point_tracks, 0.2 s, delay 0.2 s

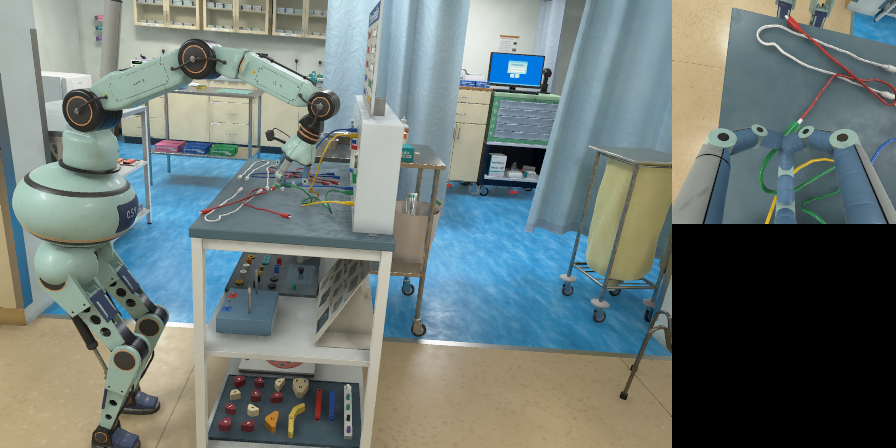R -151 -109 1408, -48 79 39, 37 -22 90, 1, tips 0 -9 133, 5 3 130, -8 7 134. Base. Camera 1336, 7 -94 -33
0: (300.2, 147.1, 1.362)
1: (278.8, 184.2, 1.399)
2: (282.5, 183.0, 1.418)
3: (0.000, -0.009, 0.133)
4: (0.005, 0.003, 0.130)
5: (-0.008, 0.007, 0.134)
base: (0.000, 0.000, 0.000)

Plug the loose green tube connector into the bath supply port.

0: (302.4, 148.9, 1.356)
1: (284.0, 185.0, 1.410)
2: (289.7, 184.8, 1.424)
3: (0.000, 0.000, 0.127)
4: (0.000, 0.000, 0.126)
5: (0.003, -0.002, 0.125)
